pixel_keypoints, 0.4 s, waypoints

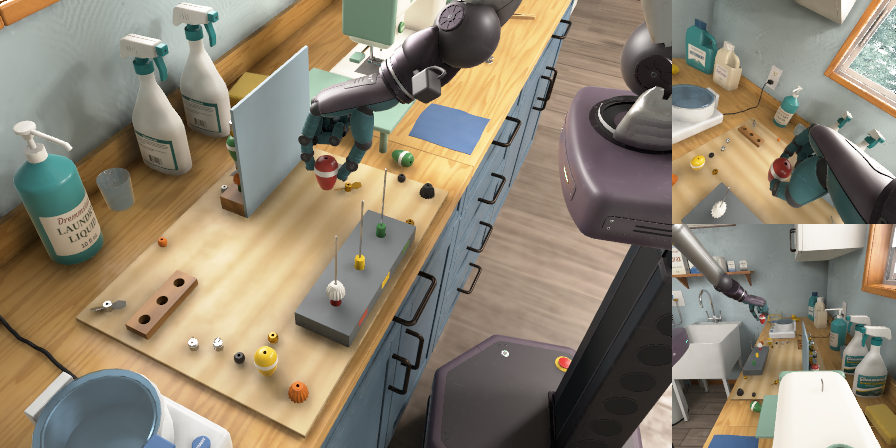R -12 -77 769, -23 80 55, -95 -30 3, 16, tips 15 25 125, 15 67 125, 6 45 65, -10 41 58, -22 41 53. Base. Camera 1608, 0 -72 -70

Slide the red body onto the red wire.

R529339473511463484496455484t501509498i501493498m500500500r500499501l500500500 B500500500
